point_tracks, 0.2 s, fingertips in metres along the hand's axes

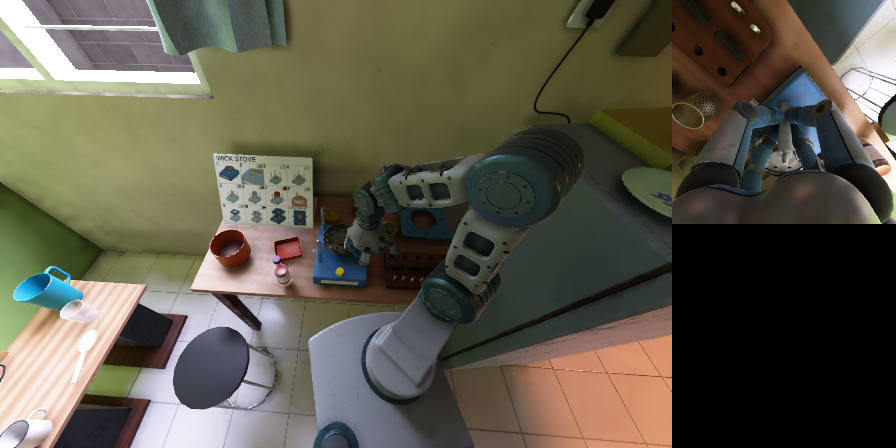R 87 93 745, 0 61 79, -100 -2 2, 8, tips 0 -13 156, 14 0 156, 0 14 156, -13 0 155. Base. Head -11 52. Camera 771, 0 -61 -79
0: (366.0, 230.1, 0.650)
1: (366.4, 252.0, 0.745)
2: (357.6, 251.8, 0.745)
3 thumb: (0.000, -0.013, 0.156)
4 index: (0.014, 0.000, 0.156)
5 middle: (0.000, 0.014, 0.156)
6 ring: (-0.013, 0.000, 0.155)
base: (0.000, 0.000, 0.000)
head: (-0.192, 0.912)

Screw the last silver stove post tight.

0: (365.6, 229.9, 0.649)
1: (364.6, 253.0, 0.741)
2: (358.9, 250.4, 0.747)
3 thumb: (0.000, 0.008, 0.142)
4 index: (-0.018, 0.000, 0.133)
5 middle: (0.000, -0.019, 0.132)
6 ring: (0.018, 0.000, 0.133)
head: (-0.190, 0.912)
